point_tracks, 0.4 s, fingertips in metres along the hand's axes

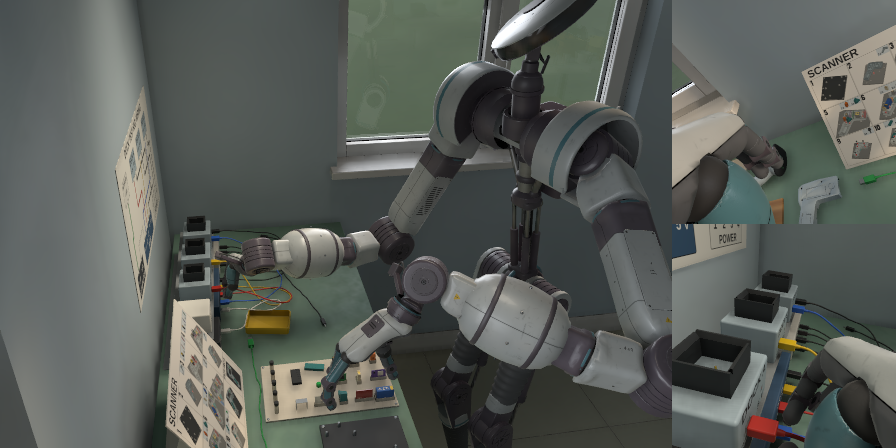R -331 198 1866, -42 80 43, -9 -51 86, 9, tips 21 37 132, 26 77 136, 9 56 79. L 49 310 1214, -1 87 49, 89 -22 40, 119, tips 21 14 152, 30 -130 154, 6 -130 154. Base. Camera 1911, 1 -87 -49
0: (238.1, 258.0, 1.814)
1: (223.8, 292.2, 1.854)
2: (224.3, 286.5, 1.878)
3 thumb: (0.021, 0.037, 0.132)
4 index: (0.026, 0.077, 0.136)
5 middle: (0.009, 0.056, 0.079)
10: (361.8, 334.0, 1.155)
11: (390.7, 371.6, 1.242)
12: (328.0, 394.5, 1.186)
13 thumb: (0.021, 0.014, 0.152)
14 index: (0.030, -0.130, 0.154)
15 middle: (0.006, -0.130, 0.154)
base: (0.000, 0.000, 0.000)

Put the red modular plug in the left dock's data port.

0: (238.2, 258.2, 1.814)
1: (223.8, 292.2, 1.854)
2: (224.4, 286.8, 1.877)
3 thumb: (0.023, 0.038, 0.133)
5 middle: (0.009, 0.055, 0.091)
10: (361.6, 334.1, 1.155)
11: (390.5, 371.7, 1.241)
12: (327.8, 394.7, 1.185)
13 thumb: (0.021, 0.013, 0.152)
